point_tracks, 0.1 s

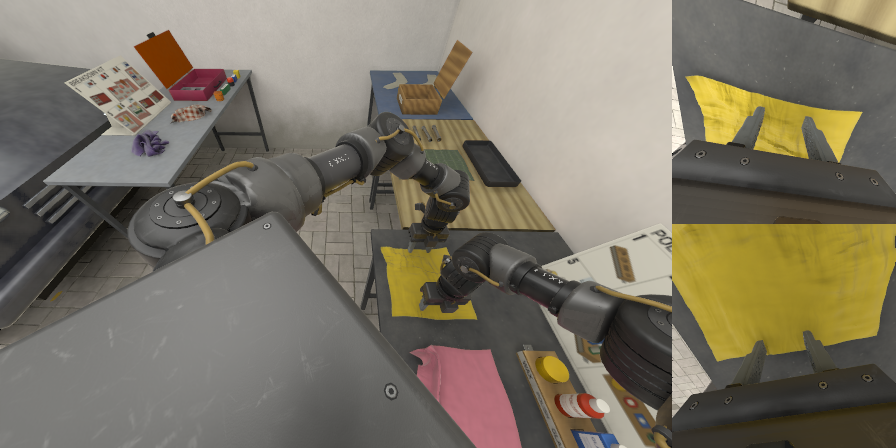R 291 246 672, 0 63 78, 100 0 0, 53. L 297 88 796, -1 63 78, 100 0 1, 53. Base. Camera 711, 0 -63 -78
0: (447.4, 289.0, 0.578)
1: (419.8, 305.1, 0.672)
2: (444.0, 305.0, 0.672)
10: (429.8, 227.0, 0.703)
11: (428.8, 247.9, 0.796)
12: (408.2, 247.8, 0.796)
base: (0.000, 0.000, 0.000)

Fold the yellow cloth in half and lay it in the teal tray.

0: (445.9, 291.2, 0.587)
1: (418.9, 307.3, 0.679)
2: (442.5, 306.2, 0.681)
10: (426.5, 231.6, 0.706)
11: (426.1, 251.4, 0.800)
12: (405.8, 252.3, 0.798)
